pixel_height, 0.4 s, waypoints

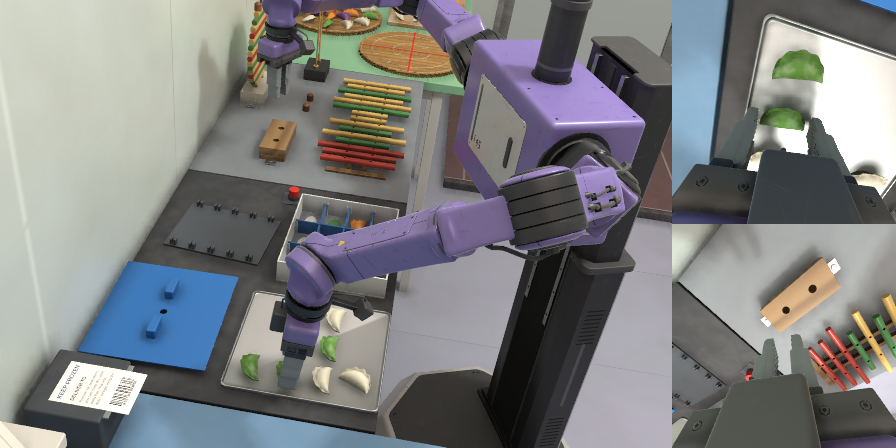R -61 764 1582, 0 100 0, 61 0 79, 18. L 6 898 881, -14 99 1, 6 0 100, 58. Base. Camera 926, 5 57 82, 100 -9 0

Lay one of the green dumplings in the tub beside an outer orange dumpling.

R277089162500500501500 L288369018500500500500 B501500501
